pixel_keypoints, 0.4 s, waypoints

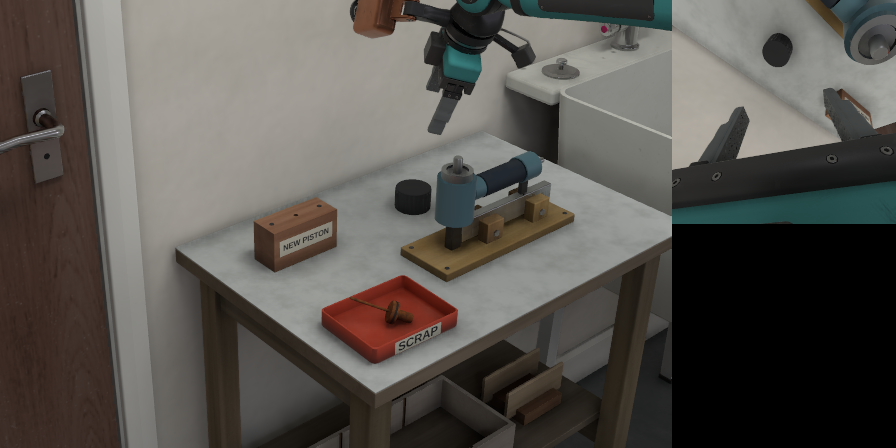R 145 -173 1622, -26 65 71, -3 73 -68, 83. Camera 854, 1 -87 -49

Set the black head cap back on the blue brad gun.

R590237560560324544603366548
